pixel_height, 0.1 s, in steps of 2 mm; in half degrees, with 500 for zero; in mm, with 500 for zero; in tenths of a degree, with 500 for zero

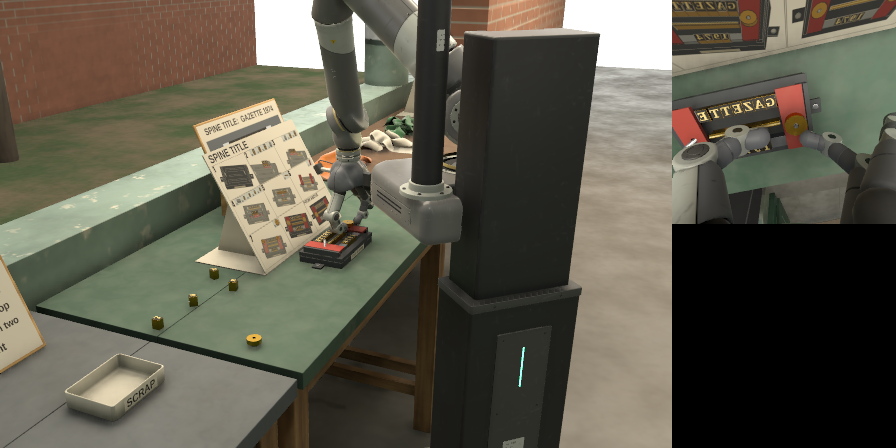R 34 614 1625, 3 100 4, 62 -5 78, 36, tips 0 -29 158, 30 125 157, 0 30 160, -30 125 157. Base. Camera 1462, 0 35 94, 100 0 0

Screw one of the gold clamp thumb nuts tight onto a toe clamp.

R357223424500496500496t500500499i500500500m500496499r500500500 B500500500
